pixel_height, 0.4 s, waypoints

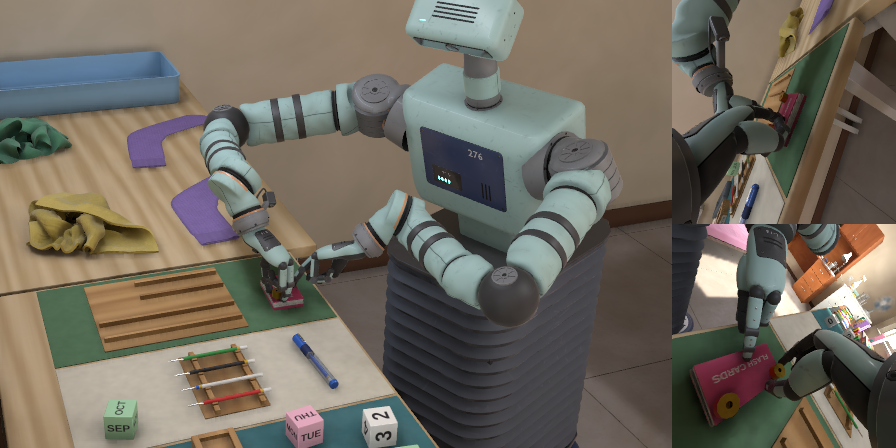R -74 837 1441, 0 100 0, 68 0 -73, 15, tips 13 20 104, 13 59 106, 5 36 62. L 2 852 1464, -24 94 -25, 97 23 -7, 0, tips 28 -65 79, 24 -91 103, 5 -34 53. Base. Camera 868, 2 44 90, 100 -4 0

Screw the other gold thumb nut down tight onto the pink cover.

R276291031500500500490t500508499i500492499m500500500 L319294013500500498500t500500501i502499500m500500500
